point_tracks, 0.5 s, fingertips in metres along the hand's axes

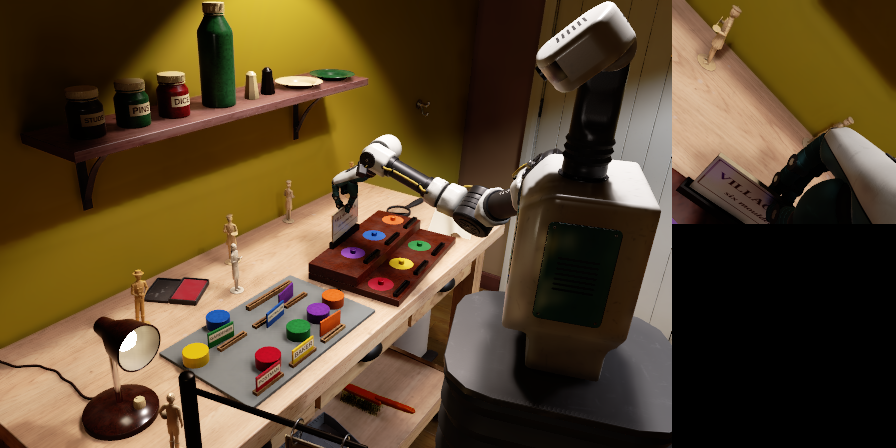R 24 -47 1659, -3 87 50, -88 -26 39, 0, tips 15 38 125, 23 53 126, 7 52 126, -10 42 56, -22 42 51. Base. Camera 1684, 2 -91 -42
0: (345.1, 168.1, 1.599)
1: (346.5, 207.3, 1.655)
2: (340.3, 205.6, 1.663)
3 thumb: (0.015, 0.038, 0.125)
4 index: (0.023, 0.053, 0.126)
5 middle: (0.007, 0.052, 0.126)
6 ring: (-0.010, 0.042, 0.056)
7 little: (-0.022, 0.042, 0.051)
base: (0.000, 0.000, 0.000)

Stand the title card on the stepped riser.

0: (344.6, 170.7, 1.601)
1: (346.1, 209.8, 1.657)
2: (339.8, 208.0, 1.665)
3 thumb: (0.015, 0.049, 0.121)
4 index: (0.023, 0.048, 0.124)
5 middle: (0.006, 0.047, 0.123)
6 ring: (-0.011, 0.043, 0.055)
7 little: (-0.021, 0.041, 0.052)
